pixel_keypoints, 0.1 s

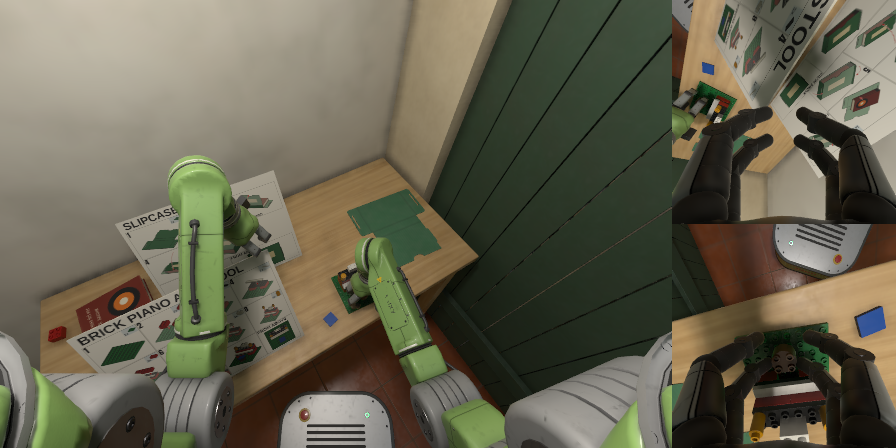R 86 213 859, 0 57 82, -96 24 -17, 42, tips 19 -29 146, 18 29 147, -18 22 149, -18 -22 149. L -198 34 657, 0 34 94, -87 -46 17, 25, tips 19 21 147, 18 -21 146, -18 -20 147, -18 20 147. Base. Head 0 55. Camera 864, 0 -57 -82

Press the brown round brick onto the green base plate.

R532581501537603500519611501t500500500i500500500m500495499r500505499 L394493500405515499419527501t500500500i500500500m500500500r500500500 B500500500 E501500
